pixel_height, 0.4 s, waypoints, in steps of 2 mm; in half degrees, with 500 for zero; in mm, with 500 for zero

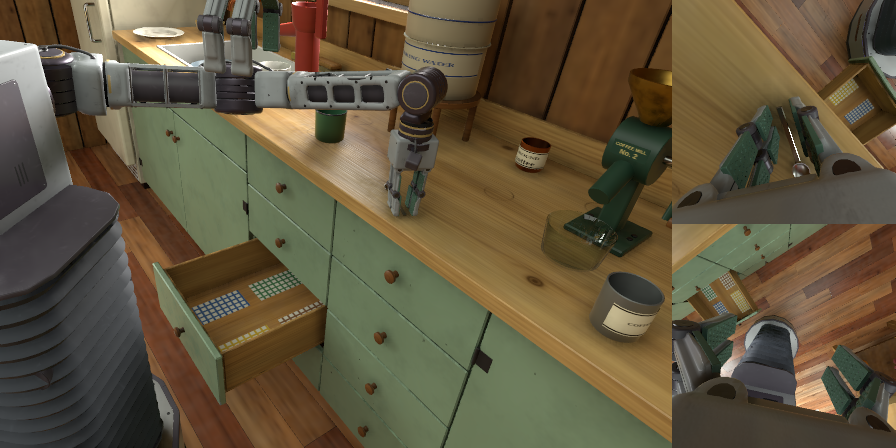R -97 142 568, 0 100 0, -13 0 -99, 112. L 174 463 814, 1 100 0, -99 1 -16, 26. Camera 1366, 4 54 84, 100 -8 0

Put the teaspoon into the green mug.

R245059612500500500500 L402201452
